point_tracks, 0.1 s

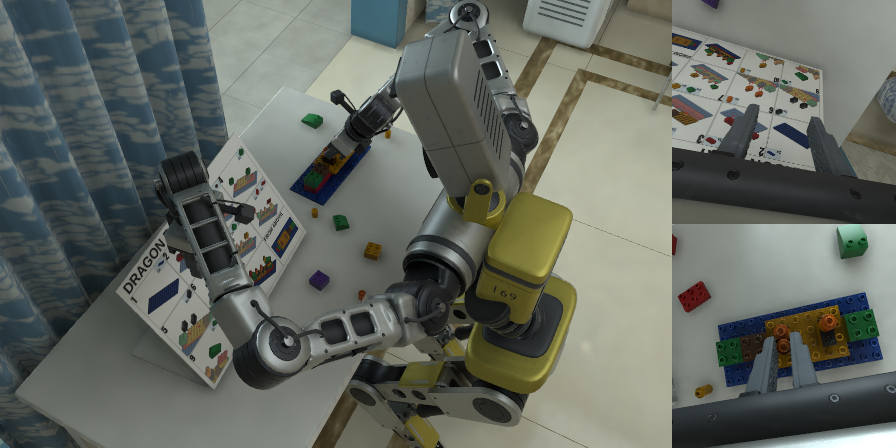R -8 -173 1652, -45 30 84, 53 -67 52, 15. L -222 57 1189, 1 61 79, -36 74 -57, 53. Base. Camera 1274, 0 -61 -79
0: (355.7, 129.0, 1.550)
1: (327.8, 154.4, 1.643)
2: (335.5, 145.4, 1.661)
10: (192.9, 212.0, 1.094)
11: (194.6, 272.9, 1.168)
12: (214.7, 240.2, 1.210)
base: (0.000, 0.000, 0.000)

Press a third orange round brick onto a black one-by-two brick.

0: (355.1, 130.9, 1.556)
1: (329.2, 154.2, 1.653)
2: (333.7, 149.0, 1.663)
10: (192.8, 212.0, 1.094)
11: (194.5, 272.9, 1.168)
12: (214.6, 240.2, 1.210)
